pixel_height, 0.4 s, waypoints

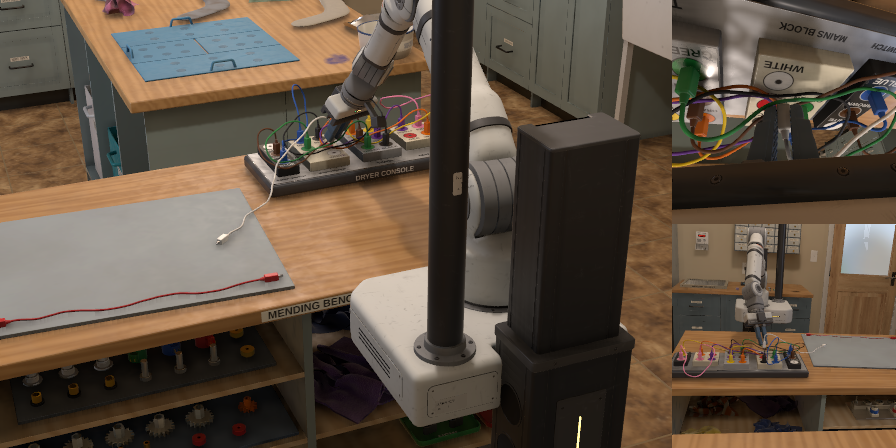R -26 835 2163, -38 82 42, -75 -1 -66, 11. Base. Camera 937, -1 44 90, 100 2 0

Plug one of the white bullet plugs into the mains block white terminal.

R335137093500500500489
